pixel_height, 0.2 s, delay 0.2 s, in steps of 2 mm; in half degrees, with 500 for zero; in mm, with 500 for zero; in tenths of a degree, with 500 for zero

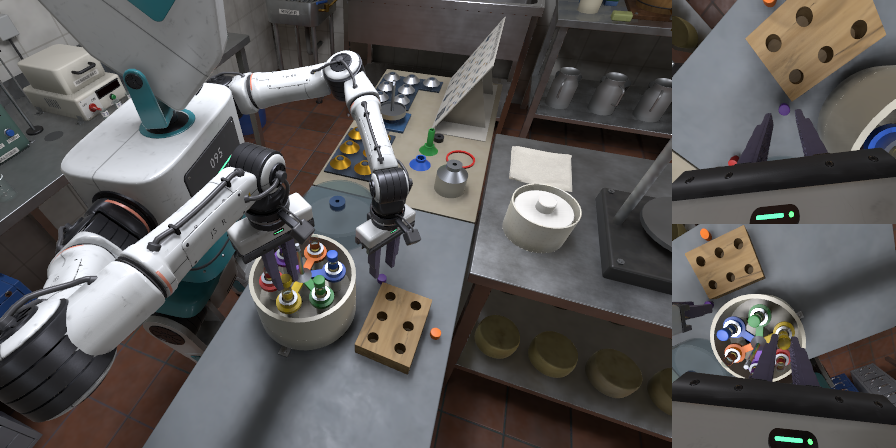R -119 578 400, 0 100 0, -81 0 -59, 21. L 80 732 533, 0 100 1, -80 0 -60, 39. Base. Camera 1654, -3 73 68, 100 4 0

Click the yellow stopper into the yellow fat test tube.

R283278536500500500489 L381267460499500500500 B500500500
